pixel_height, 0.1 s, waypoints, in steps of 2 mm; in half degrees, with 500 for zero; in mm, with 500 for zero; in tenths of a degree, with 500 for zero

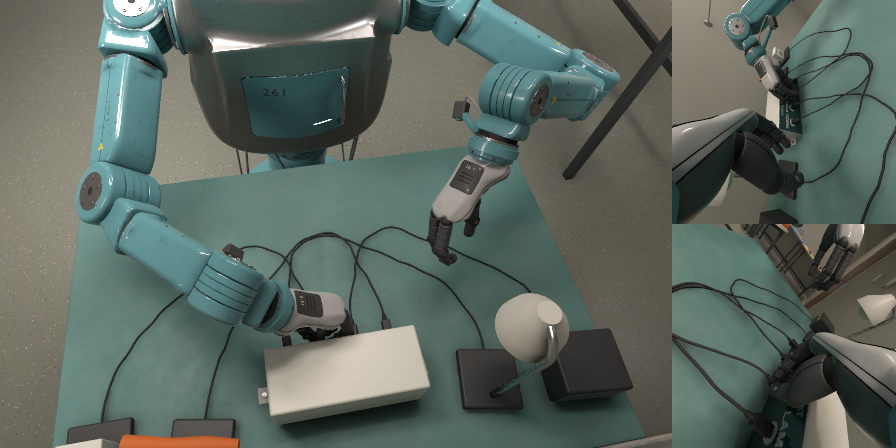R -10 693 210, 2 99 -14, 99 0 16, 7, tips 17 36 124, 22 58 126, 4 59 125. L 194 606 329, 23 94 -24, 72 0 69, 40, tips 15 -19 124, 21 -75 126, 4 -74 126. Base. Camera 1542, 2 86 51, 100 -2 0

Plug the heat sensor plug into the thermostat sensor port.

R319333425500499500493t500499500i500501500m500501500 L456240468500501500499t501499500i501500500m500500500 B500500500
